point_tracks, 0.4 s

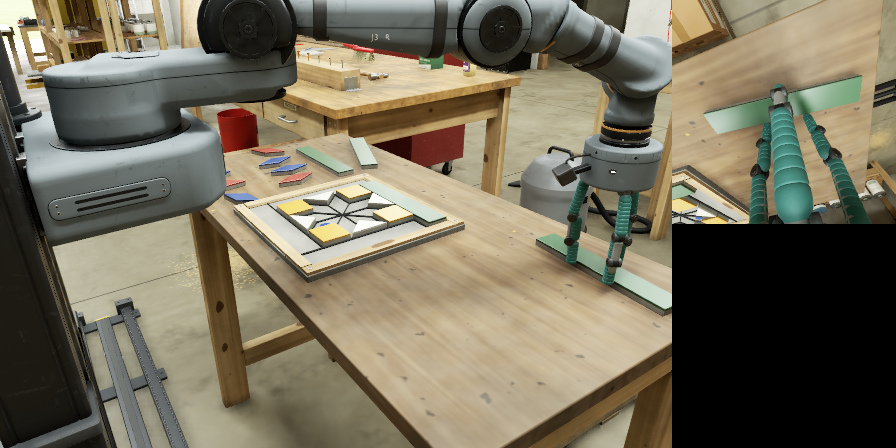R 420 61 826, 4 90 43, 81 22 -55, 67. Base. Camera 451, -4 -90 -43
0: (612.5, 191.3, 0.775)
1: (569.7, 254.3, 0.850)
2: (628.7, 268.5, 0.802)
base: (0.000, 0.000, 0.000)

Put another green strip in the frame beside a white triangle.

0: (612.5, 191.8, 0.775)
1: (572.8, 255.3, 0.848)
2: (625.8, 268.1, 0.805)
